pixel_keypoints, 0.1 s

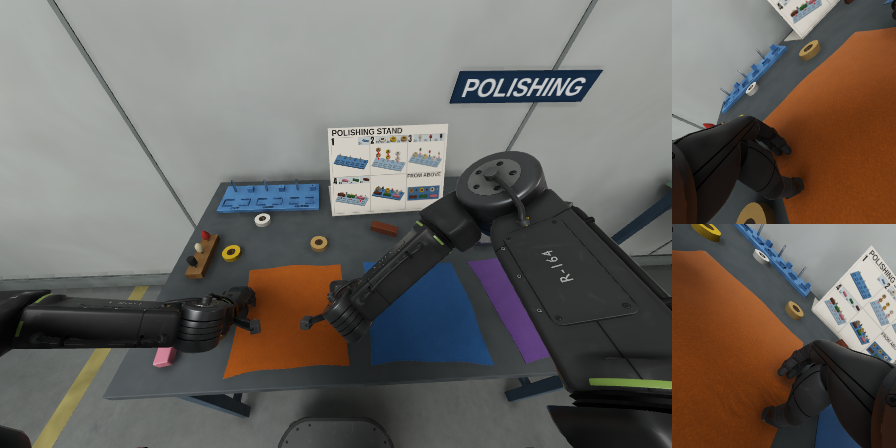R 3 210 577, 0 70 71, -6 -71 70, 45, tips 12 9 105, 18 63 106, 3 69 105, -10 58 102, -23 61 92. L -218 220 566, 0 70 71, 6 71 -70, 35, tips 13 -15 105, 17 -59 106, 3 -67 106, -10 -57 102, -24 -60 92. Base. Head 0 45. Camera 570, 0 -71 -71

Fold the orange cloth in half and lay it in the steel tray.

R500584502501634512499608490t500505500i500497499m500495500r500495500l500495500 L398594501411643507414616495t500495500i500506500m500505500r500505500l500505500
